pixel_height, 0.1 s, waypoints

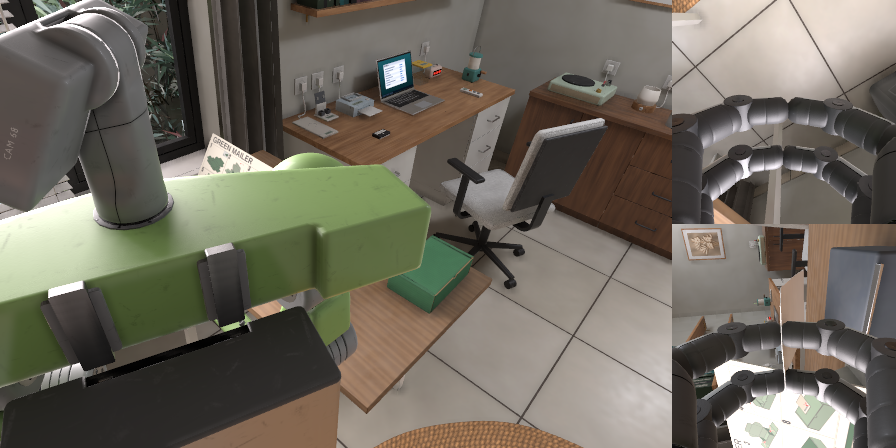R -100 783 915, 68 17 72, -12 99 -12, 0, tips 18 -7 130, 18 5 130, -18 6 130, -18 -6 130. L -434 814 693, 1 100 1, -98 1 -19, 0, tips 18 8 130, 18 -5 130, -18 -7 130, -18 6 130. Base. Camera 953, 4 60 80, 100 -7 0

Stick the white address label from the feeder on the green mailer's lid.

R279247170500500501500t500503497i500494496m500492496r500508495 L123313139499499500501t500499499i500502499m500502499r500497499 B477442512
